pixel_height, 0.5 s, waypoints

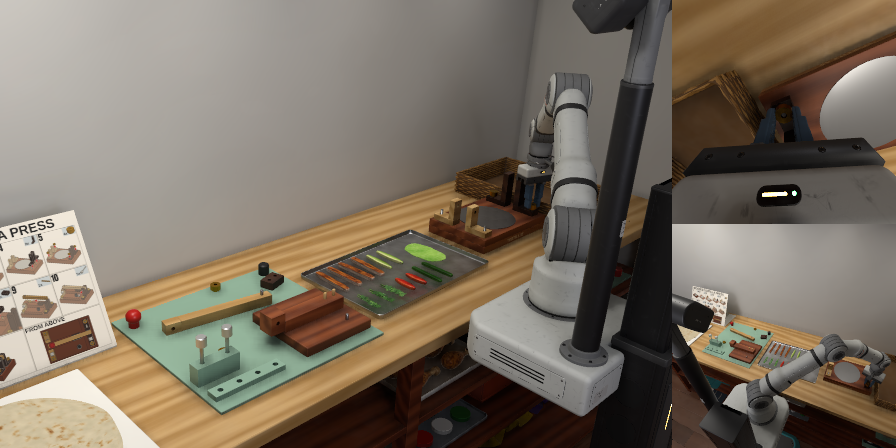R 617 809 2080, 0 100 1, -91 1 -42, 23. Base. Camera 890, 2 40 92, 100 -4 0

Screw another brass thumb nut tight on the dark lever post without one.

R531202080500630501477 B500500500
